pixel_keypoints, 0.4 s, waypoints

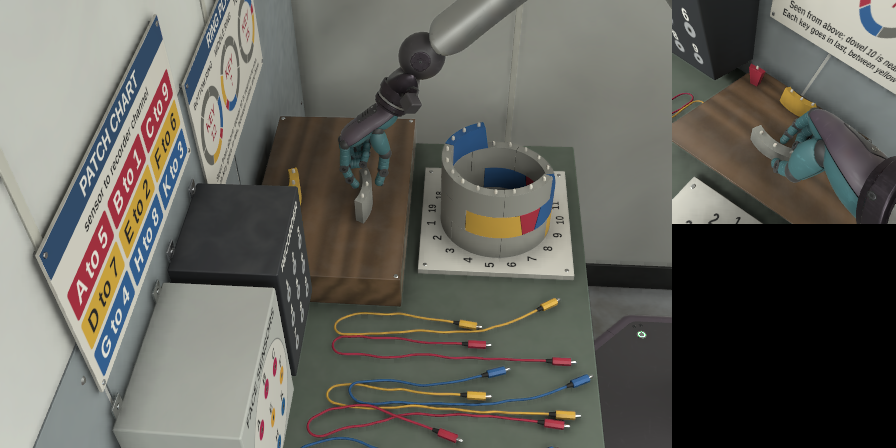R 54 -77 1501, 13 86 50, -99 11 7, 14, tips 15 26 125, 15 68 125, 7 43 74, -10 40 66, -21 39 60. Base. Camera 1064, -7 -70 -71

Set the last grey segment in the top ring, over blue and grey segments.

R522339500536432500523435500t500508500i500494500m500500500r500500500l500500500 B500500500
